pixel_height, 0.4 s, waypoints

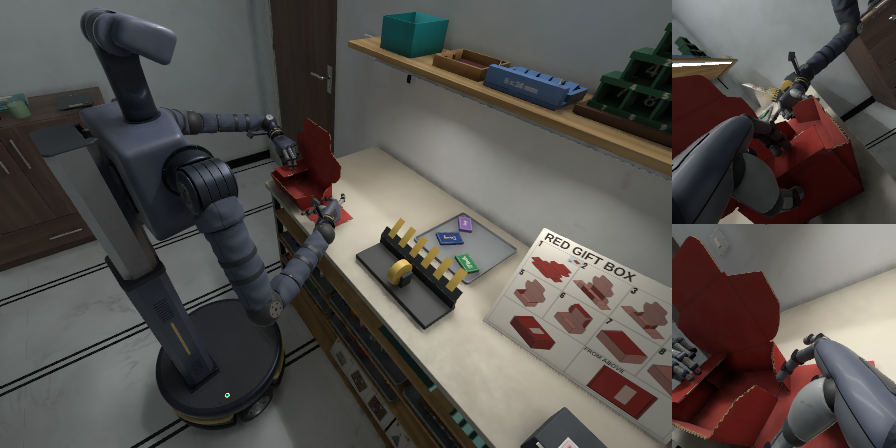R -43 761 959, -52 37 77, 80 -12 59, 96, tips 12 -28 116, 21 67 125, 4 145 108, -9 33 67, -20 34 61. L -178 733 1163, 30 87 -39, -50 49 71, 47, tips 15 -16 124, 24 -78 125, 6 -78 125, -10 -40 66, -21 -39 59. Base. Camera 807, 2 67 74, 100 -2 0

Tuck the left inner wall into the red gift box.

R314198039499488500500t499497498i500501500m500505496r500500501l501500500 L288169062502500503485t500496500i500500500m499511499r500500499l500500500 B500500500
